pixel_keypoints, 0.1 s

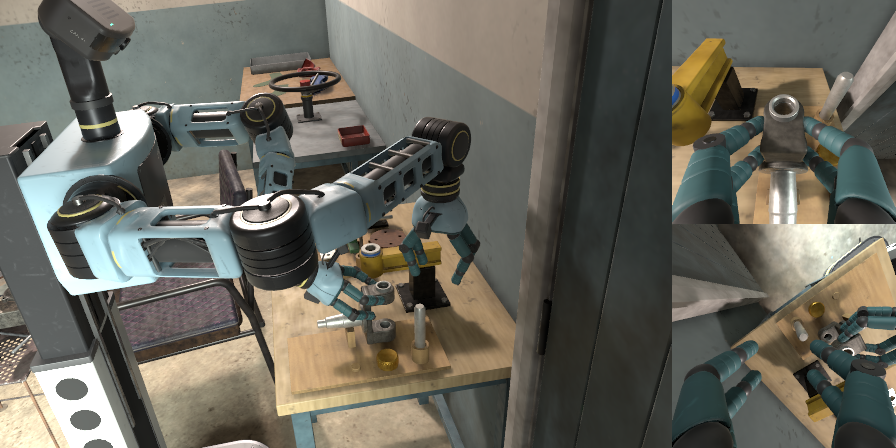R 173 72 870, 8 88 47, -89 -15 43, 53, tips 19 -34 131, 19 35 131, -19 34 131, -19 -34 131. L 69 147 1008, 86 39 33, 13 46 -88, 31, tips 19 23 130, 19 -24 131, -19 -25 131, -19 24 131. Base. Camera 715, -9 -88 -47

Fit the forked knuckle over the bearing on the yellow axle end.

R601468503620569504582558501t500506500i500494500m500495500r500505500 L480576499536618505532601492t500475489i500538480m500539480r500462480 B500500500
